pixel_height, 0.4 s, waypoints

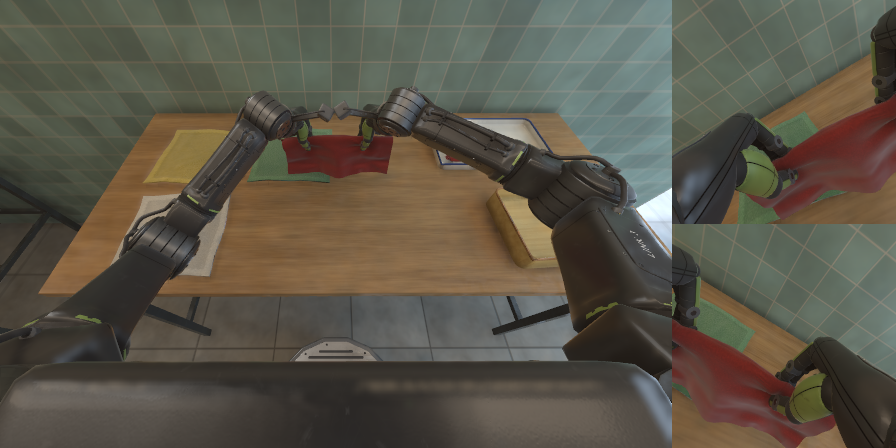R 73 428 532, -14 97 18, 1 -18 98, 1, tips 16 32 125, 24 50 126, 7 46 125, -10 43 56, -22 41 51. L -76 436 536, 16 97 18, 0 18 -98, 0, tips 16 -35 125, 25 -50 125, 6 -46 124, -10 -43 56, -22 -42 51. Base. Head 0 57. Camera 585, 0 84 54, 100 0 0

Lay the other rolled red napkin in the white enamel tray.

R363140157500500500499t501521493i497489496m498493496r500500500l500500500 L306142150500500500500t501481493i496510496m499506497r500500500l500500500 B502491500
